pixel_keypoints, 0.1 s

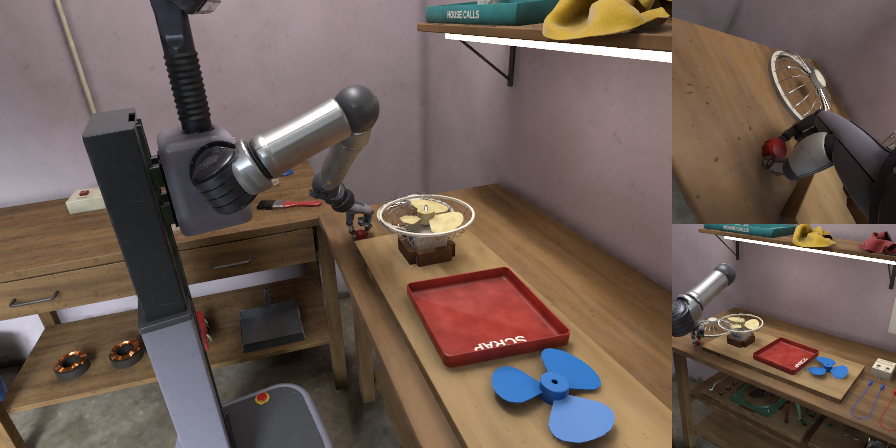R 69 24 1246, 10 89 44, 86 -30 41, 14, tips 14 20 105, 13 56 106, 6 38 53, -8 36 46. Camera 588, -9 -89 -44

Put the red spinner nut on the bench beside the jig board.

R520452500521513502527510498t500510497i501490497m500500500r500500500
